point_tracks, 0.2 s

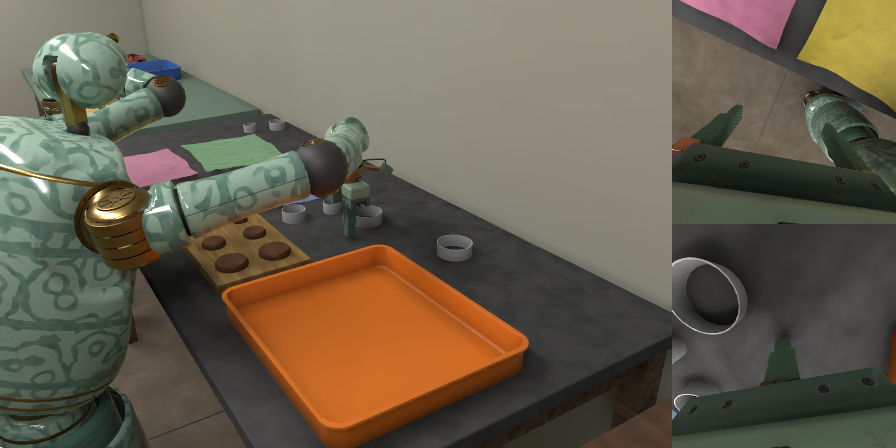R 30 14 1377, 3 91 41, 43 35 -83, 0. L -664 -163 1561, 4 91 41, 64 30 -71, 110. Base. Camera 606, -4 -91 -41
0: (347.4, 178.1, 1.328)
1: (346.7, 227.7, 1.385)
2: (350.8, 231.0, 1.368)
10: (58.6, 110.6, 1.511)
11: (78.2, 163.8, 1.514)
12: (60.7, 152.2, 1.607)
base: (0.000, 0.000, 0.000)

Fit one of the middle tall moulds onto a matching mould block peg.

0: (347.5, 177.5, 1.328)
1: (342.9, 223.9, 1.401)
2: (355.1, 233.8, 1.352)
10: (58.5, 110.6, 1.511)
11: (78.1, 163.8, 1.514)
12: (60.7, 152.2, 1.607)
